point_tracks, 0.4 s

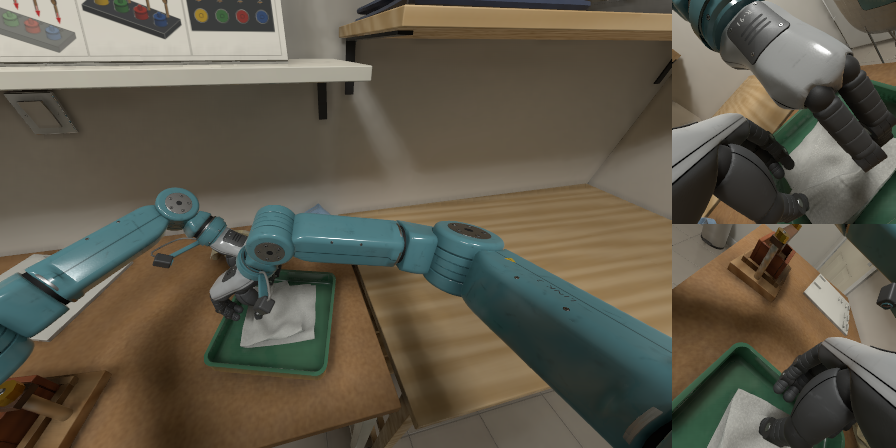R -179 180 449, 9 79 61, -99 1 13, 30, tips 15 24 124, 21 68 125, 4 70 125. L -173 127 517, 15 78 60, -99 8 14, 30, tips 15 -24 124, 21 -69 125, 4 -69 125. Base. Head -12 38. Camera 500, 0 -79 -62
0: (222.2, 273.5, 0.376)
1: (257.5, 313.1, 0.446)
2: (234.3, 312.0, 0.453)
3: (0.015, 0.024, 0.124)
4: (0.021, 0.068, 0.125)
5: (0.004, 0.070, 0.125)
10: (239.1, 239.6, 0.445)
11: (250.1, 278.4, 0.521)
12: (270.3, 277.5, 0.514)
13: (0.015, -0.024, 0.124)
14: (0.021, -0.069, 0.125)
15: (0.004, -0.069, 0.125)
base: (0.000, 0.000, 0.000)
head: (-0.209, 0.664)

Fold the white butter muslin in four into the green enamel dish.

0: (233.7, 258.7, 0.355)
1: (265.2, 304.5, 0.424)
2: (242.2, 299.3, 0.435)
10: (228.7, 227.6, 0.419)
11: (241.9, 270.7, 0.494)
12: (263.9, 266.5, 0.494)
head: (-0.212, 0.664)
